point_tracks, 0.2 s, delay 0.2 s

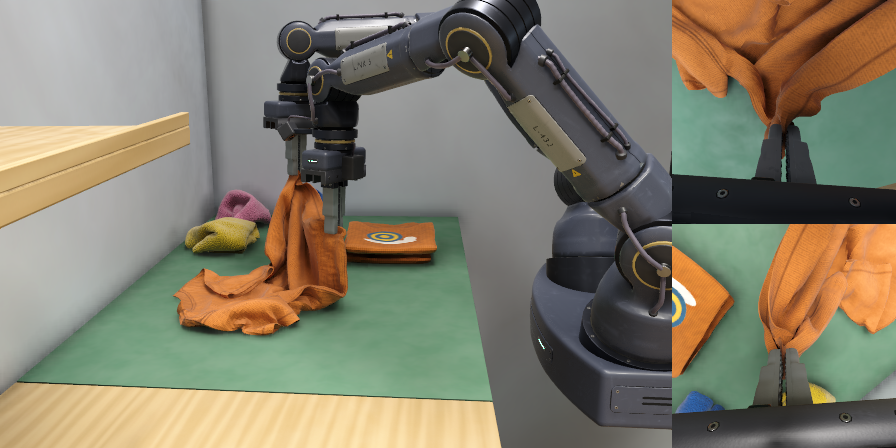R -73 -101 1288, -2 97 22, -78 12 -61, 3. L -4 2 1116, -2 98 21, 57 -16 80, 4. Base. Camera 1192, -2 -97 -25
0: (295.4, 100.4, 1.261)
1: (300.0, 166.8, 1.295)
2: (289.6, 167.7, 1.281)
10: (333.8, 148.2, 1.091)
11: (337.0, 223.1, 1.126)
12: (328.2, 225.6, 1.106)
base: (0.000, 0.000, 0.000)

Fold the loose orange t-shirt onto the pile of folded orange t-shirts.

0: (296.4, 91.1, 1.252)
1: (298.5, 158.7, 1.283)
2: (285.7, 158.6, 1.270)
10: (319.0, 134.3, 1.052)
11: (320.4, 213.4, 1.081)
12: (309.7, 214.4, 1.067)
